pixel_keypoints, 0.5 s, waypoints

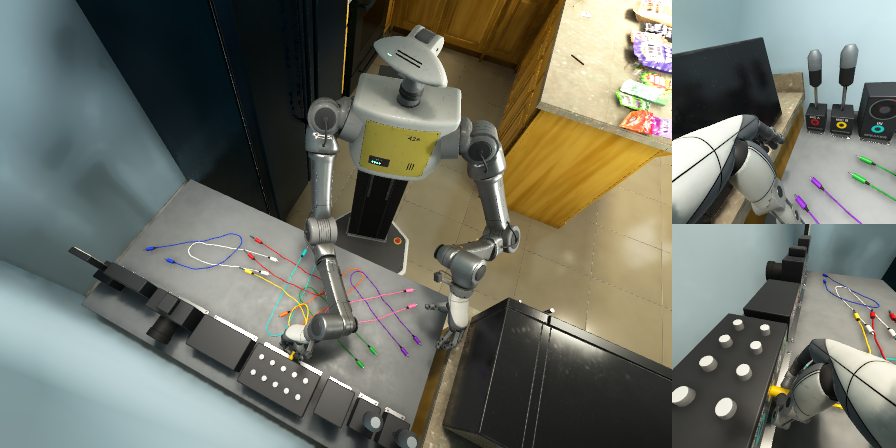R -145 443 1098, -8 84 53, -84 -35 42, 0, tips 18 40 122, 19 62 122, 7 49 67, -11 47 60. L 307 319 1019, -40 51 76, -24 -86 45, 104, tips 9 10 133, 25 -112 135, 6 -113 135, -11 -113 131. Base. Camera 1229, 4 -47 -88

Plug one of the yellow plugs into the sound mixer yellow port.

R457656502459695501454690501t500499500i500501500m500500499r500500500 L622633500t500500500i500500500m500500500r500500500
